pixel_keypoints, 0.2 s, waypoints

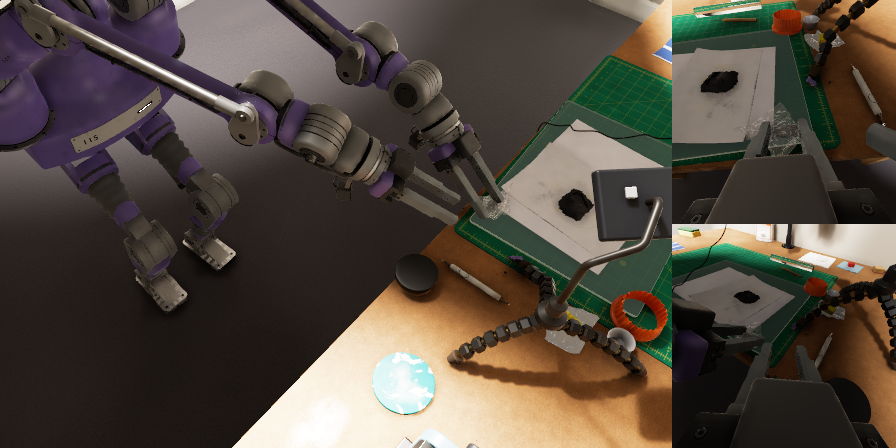R 182 -26 863, 85 44 29, -22 79 -57, 31. L 265 -35 937, 57 79 21, -67 60 -43, 36. Camera 762, 0 -59 -81

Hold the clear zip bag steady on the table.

R551422500614456500611493500 L616383500643482501660457498
